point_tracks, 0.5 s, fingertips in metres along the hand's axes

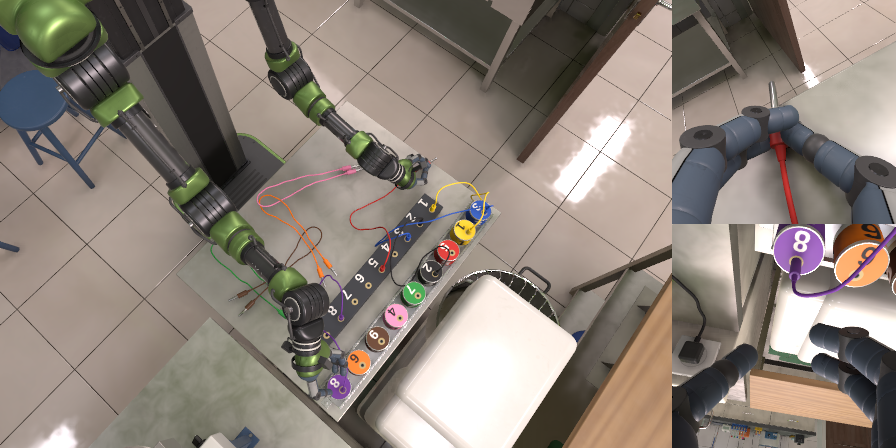R -7 356 1091, 38 63 68, 44 -77 46, 36, tips 0 -27 146, 12 26 147, -12 26 146. L 278 -179 1499, 65 -28 70, 35 93 5, 0, tips 0 6 143, 12 1 143, -12 -14 147. Base. Camera 1369, 1 -33 -94
0: (309.8, 356.5, 1.010)
1: (326.4, 391.0, 1.079)
2: (337.4, 368.2, 1.104)
3 thumb: (0.000, -0.027, 0.146)
4 index: (0.012, 0.026, 0.147)
5 middle: (-0.012, 0.026, 0.146)
10: (402.7, 173.9, 1.414)
11: (425.0, 168.7, 1.499)
12: (422.8, 162.7, 1.498)
13 thumb: (0.000, 0.006, 0.143)
14 index: (0.012, 0.001, 0.143)
15 middle: (-0.012, -0.014, 0.147)
base: (0.000, 0.000, 0.000)

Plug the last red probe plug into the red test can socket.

0: (309.8, 356.4, 1.010)
1: (326.4, 391.0, 1.078)
2: (337.3, 368.2, 1.104)
5 middle: (-0.012, 0.026, 0.147)
10: (390.5, 172.1, 1.382)
11: (423.5, 164.1, 1.434)
12: (423.0, 157.7, 1.426)
13 thumb: (0.000, 0.003, 0.142)
14 index: (0.012, 0.000, 0.143)
15 middle: (-0.012, 0.001, 0.141)
